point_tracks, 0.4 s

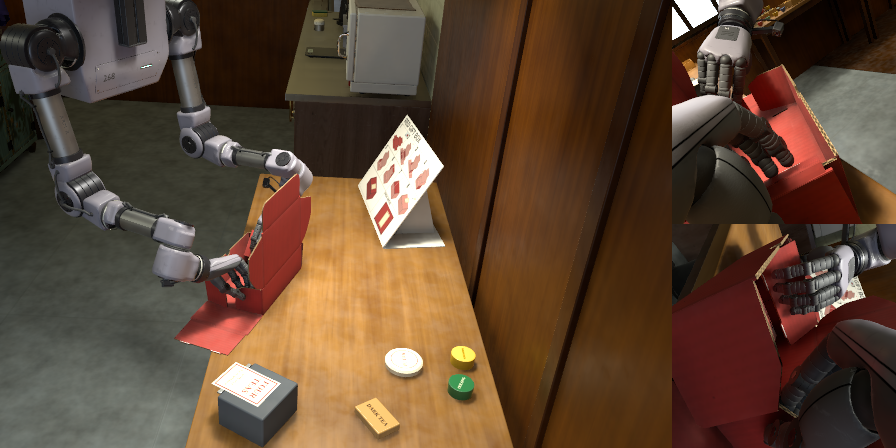R -228 168 1585, 57 73 38, 34 -63 70, 0, tips 15 37 124, 21 48 125, 5 52 124, -12 56 122, -28 49 109. L -206 63 1786, -27 90 34, 29 -26 92, 55, tips 15 -11 124, 24 -82 126, 5 -82 126, -14 -83 122, -35 -82 110. Base. Camera 1763, 5 -87 -49
0: (210.7, 256.9, 1.540)
1: (240.4, 294.4, 1.578)
2: (244.0, 288.6, 1.592)
3: (0.015, 0.037, 0.124)
4: (0.021, 0.048, 0.125)
5: (0.005, 0.052, 0.124)
6: (-0.012, 0.056, 0.122)
7: (-0.028, 0.049, 0.109)
10: (270.8, 206.3, 1.745)
11: (265.8, 241.8, 1.821)
12: (255.0, 249.8, 1.751)
13: (0.015, -0.011, 0.124)
14: (0.024, -0.082, 0.126)
15: (0.005, -0.082, 0.126)
16: (-0.014, -0.083, 0.122)
17: (-0.035, -0.082, 0.110)
base: (0.000, 0.000, 0.000)

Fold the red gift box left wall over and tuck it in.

0: (210.4, 257.1, 1.540)
1: (240.1, 294.6, 1.578)
2: (243.7, 288.9, 1.592)
3: (0.021, 0.065, 0.112)
4: (0.018, 0.028, 0.114)
5: (0.005, 0.045, 0.121)
6: (-0.012, 0.054, 0.121)
10: (269.3, 210.8, 1.734)
11: (263.5, 242.5, 1.818)
12: (254.5, 252.2, 1.763)
13: (0.015, -0.019, 0.124)
14: (0.023, -0.073, 0.126)
15: (0.005, -0.081, 0.125)
16: (-0.014, -0.082, 0.122)
17: (-0.034, -0.077, 0.110)
